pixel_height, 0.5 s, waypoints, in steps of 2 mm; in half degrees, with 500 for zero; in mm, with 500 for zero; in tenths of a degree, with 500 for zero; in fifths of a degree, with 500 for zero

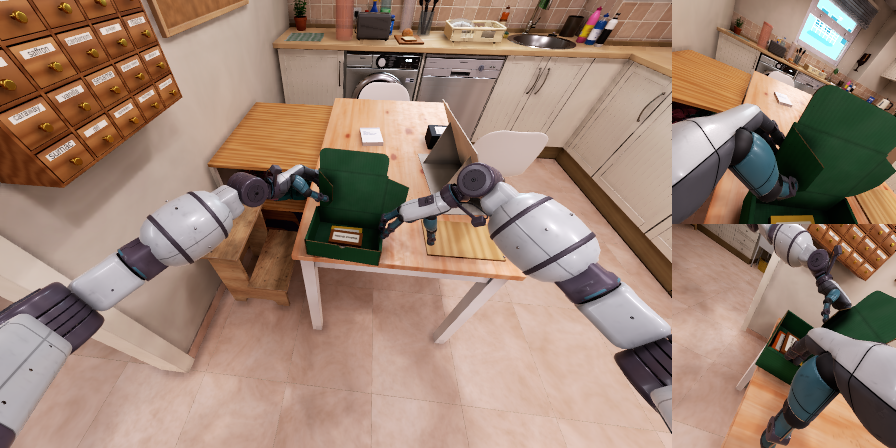R 217 588 480, -4 100 2, -98 -4 20, 119, tips 21 -14 152, 30 130 153, 6 130 155. L -41 533 633, 84 55 2, 2 0 -100, 47, tips 21 -22 153, 30 -89 155, 6 -90 154. Base. Head 4 48. Camera 1424, 0 74 67, 100 0 0

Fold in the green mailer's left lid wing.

R406238414498500496500t500500500i500500500m500498501 L324190445500503500491t500500500i500509500m500509500 B500500500 E500500
